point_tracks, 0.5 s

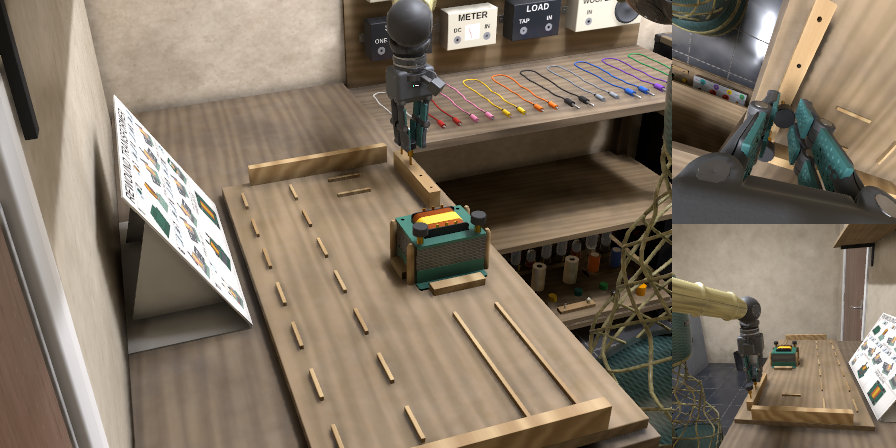R 148 -174 1491, 5 86 51, -92 23 -30, 22. Camera 728, -5 -86 -51
0: (408.9, 78.7, 1.430)
1: (418.4, 134.1, 1.497)
2: (399.8, 138.3, 1.485)

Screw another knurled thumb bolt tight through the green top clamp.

0: (409.2, 68.4, 1.420)
1: (416.6, 125.2, 1.485)
2: (402.1, 128.3, 1.476)
